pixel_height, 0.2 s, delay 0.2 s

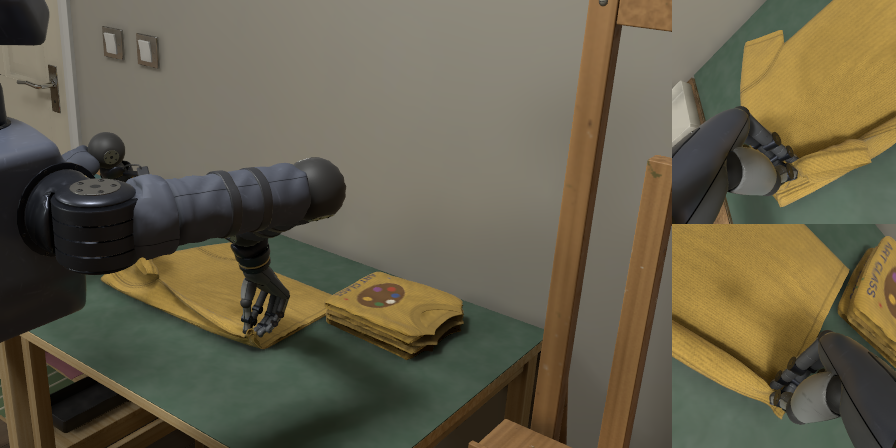R -141 814 1456, -24 93 -29, 59 38 71, 0, tips 15 38 124, 21 51 126, 4 51 125, -12 47 122, -27 49 110. L -403 745 1680, -17 96 -20, -61 -26 -74, 0, tips 15 -40 125, 22 -52 126, 5 -50 126, -12 -47 122, -27 -49 110. Base. Camera 858, 1 38 93, 100 -3 0

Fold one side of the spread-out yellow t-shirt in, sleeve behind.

R250326044500500500500t506544474i497473486m501487493r500501500l500500500 L136242113500500500501t507455472i496528486m500513492r500500500l500500500 B500500500
